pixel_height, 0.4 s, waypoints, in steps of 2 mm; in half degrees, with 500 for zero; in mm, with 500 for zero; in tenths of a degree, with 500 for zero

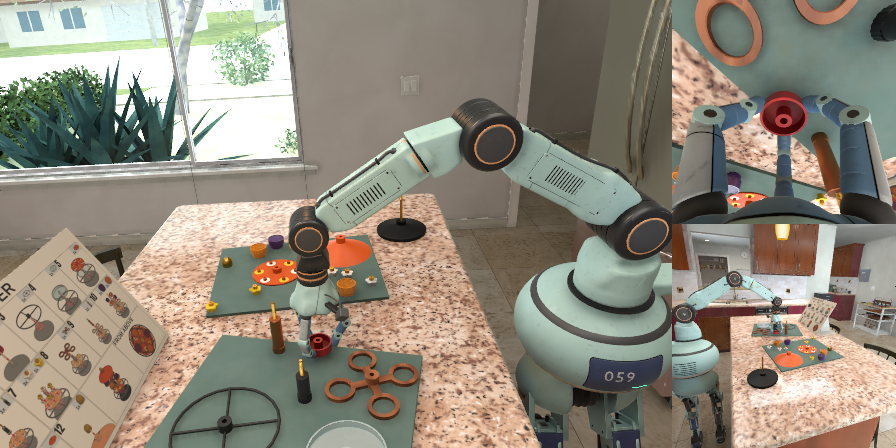R -76 638 813, -1 100 1, -99 -1 -12, 47, tips 0 -32 146, 27 15 146, -28 16 146. Base. Camera 1590, -3 42 91, 100 6 0

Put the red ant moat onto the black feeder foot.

R343287495499528500485t500515495i481489492m519489492 B500500500
